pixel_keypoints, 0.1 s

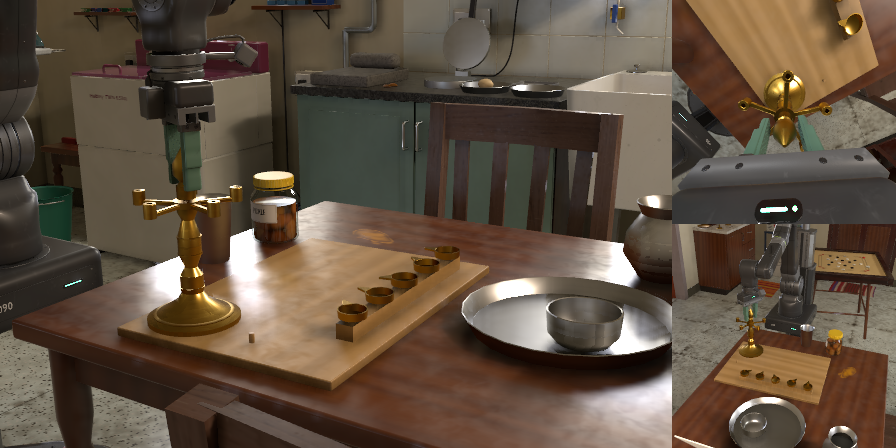R -187 -58 1080, 2 96 27, 51 22 -83, 39. Base. Camera 1181, -2 -96 -27

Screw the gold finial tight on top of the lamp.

R342283500331424492367432508 B500500500
